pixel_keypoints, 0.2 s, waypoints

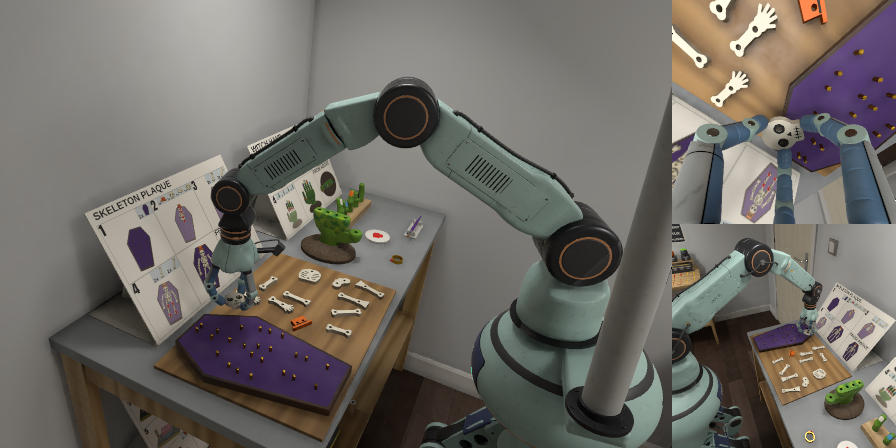R -216 158 968, -10 88 47, -22 44 -87, 42, tips 0 -29 146, 25 15 147, -25 15 147. Base. Camera 695, 11 -88 -47

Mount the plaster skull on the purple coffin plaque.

R389554464390615460388637472t500510497i489493496m511491495 B500500500
